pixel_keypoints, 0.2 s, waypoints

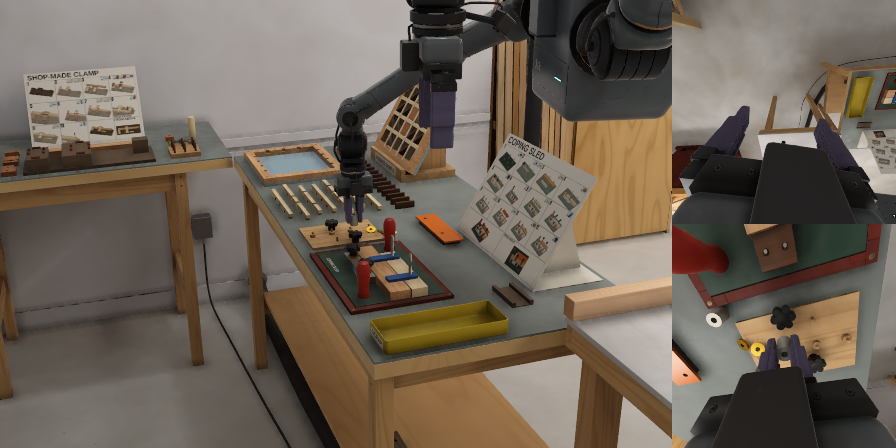R 48 -18 2285, 3 93 37, -97 11 -20, 19. L 131 -126 1109, 2 93 37, -4 -36 93, 94. Base. Camera 883, -2 -93 -36

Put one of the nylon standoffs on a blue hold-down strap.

R526424464531490462523490466 L600218500591340500605373500 B500500500
